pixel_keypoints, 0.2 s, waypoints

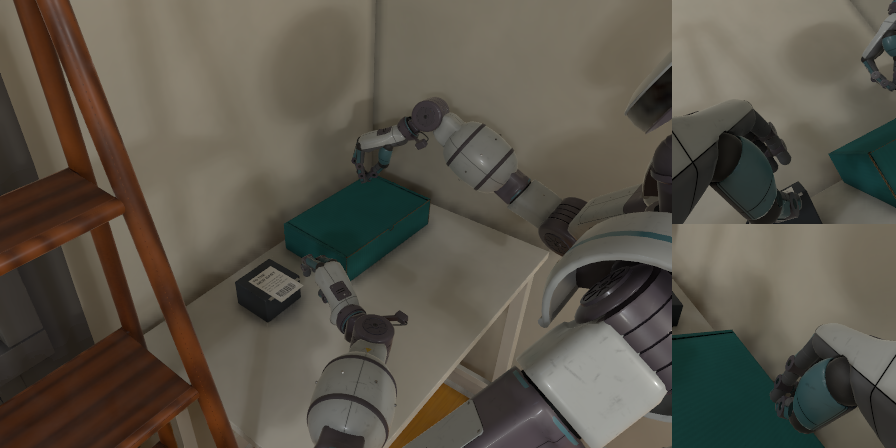R 86 -135 1581, -19 76 62, -95 -29 7, 0, tips 20 53 151, 33 63 154, 6 62 153. L -41 132 1316, -38 7 92, 38 92 9, 38, tips 22 -28 153, 30 -86 155, 6 -86 154. Base. Camera 999, -1 -81 -58

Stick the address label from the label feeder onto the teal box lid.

R535365511529421509522419508t500496501i498502501m499501501 L499609505478619501470590499t500496500i500503500m500503500
